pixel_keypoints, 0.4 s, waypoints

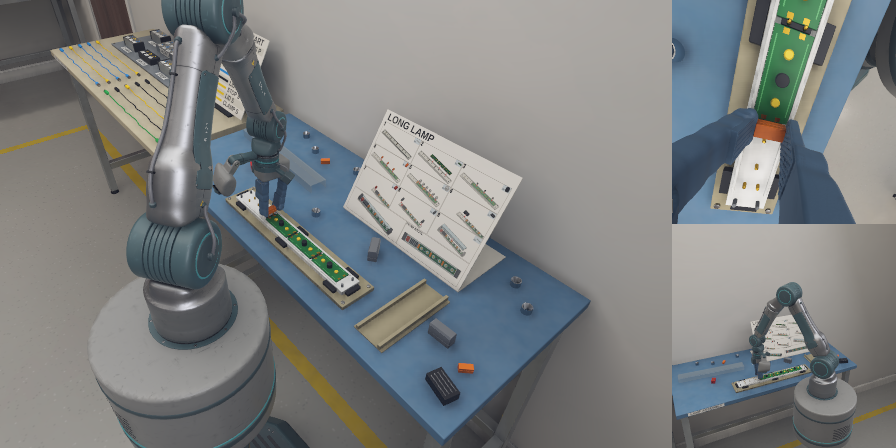R -189 -37 1292, -9 81 58, -77 31 -56, 29. Base. Camera 853, 1 -77 -64

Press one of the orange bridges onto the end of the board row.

R430422502433478496427482508 B500500500
